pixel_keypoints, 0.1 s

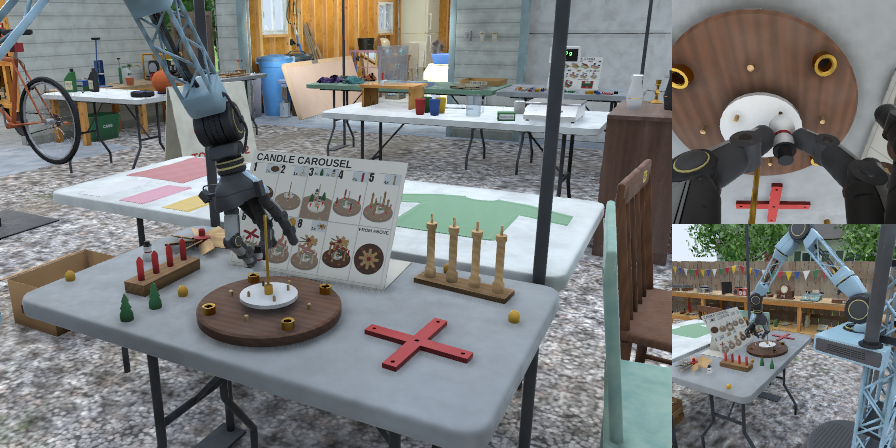R -168 61 1340, 24 94 22, 50 -32 80, 15, tips 0 -21 175, 30 94 176, 0 17 177, -30 94 176. Base. Camera 578, -1 -95 -30

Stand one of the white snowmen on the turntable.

R408468500421551504427545495t500507497i500500500m500488496r500500500
